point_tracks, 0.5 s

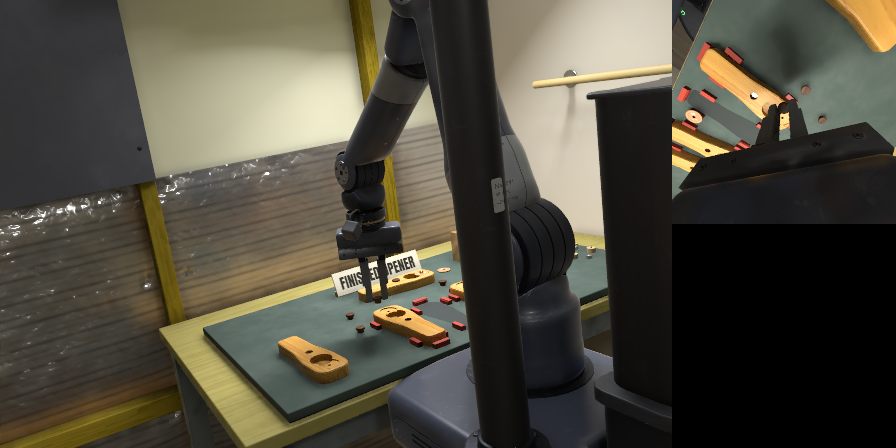R 72 122 1079, 15 97 21, -99 13 8, 15. Base. Camera 437, -15 -97 -20
0: (366.7, 226.3, 1.054)
1: (385.7, 290.4, 1.077)
2: (365.9, 292.9, 1.080)
base: (0.000, 0.000, 0.000)

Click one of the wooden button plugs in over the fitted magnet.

0: (394.1, 224.2, 1.036)
1: (411.7, 289.6, 1.059)
2: (394.8, 291.8, 1.061)
